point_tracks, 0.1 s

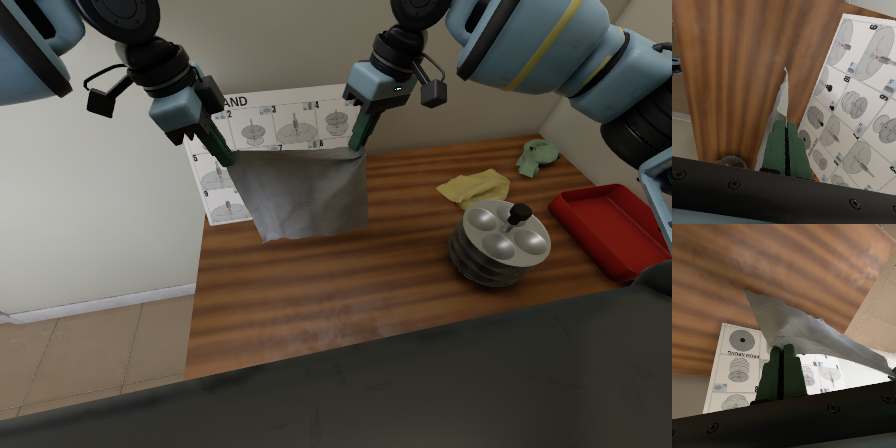R 38 -142 455, -31 61 73, -66 41 -63, 3. L -180 -110 429, 20 55 81, -20 -79 58, 2. Base. Camera 564, 0 -60 -80
0: (388.7, 68.9, 0.368)
1: (360.7, 139.4, 0.462)
2: (352.7, 142.2, 0.448)
10: (172.5, 83.7, 0.331)
11: (224.7, 151.4, 0.435)
12: (224.1, 159.9, 0.422)
base: (0.000, 0.000, 0.000)

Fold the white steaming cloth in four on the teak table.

0: (388.6, 68.8, 0.368)
1: (361.2, 139.2, 0.463)
2: (352.1, 142.3, 0.447)
10: (172.4, 83.8, 0.331)
11: (224.7, 151.8, 0.435)
12: (224.1, 159.7, 0.423)
